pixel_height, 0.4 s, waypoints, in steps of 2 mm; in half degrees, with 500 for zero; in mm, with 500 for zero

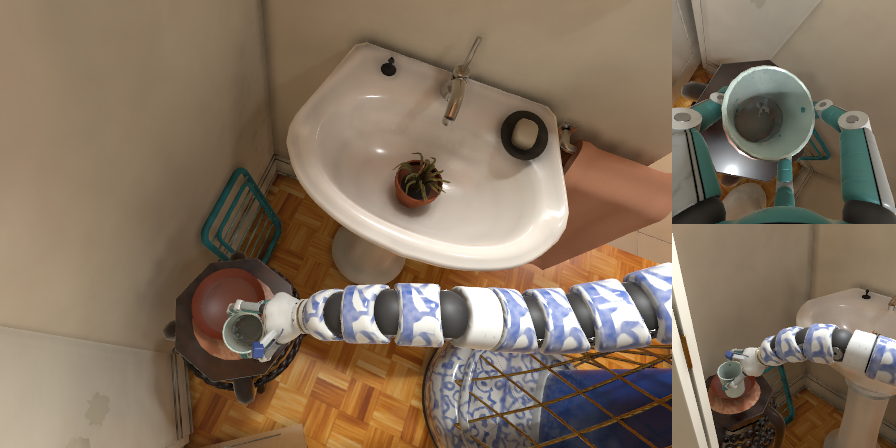R -98 763 102, -75 66 4, -12 -19 97, 67, tips 0 -64 146, 26 16 146, -25 16 146. Camera 1522, 10 92 38, 99 -11 0

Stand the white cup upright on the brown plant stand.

R257339352484508496486t500523500i489484494m512484493
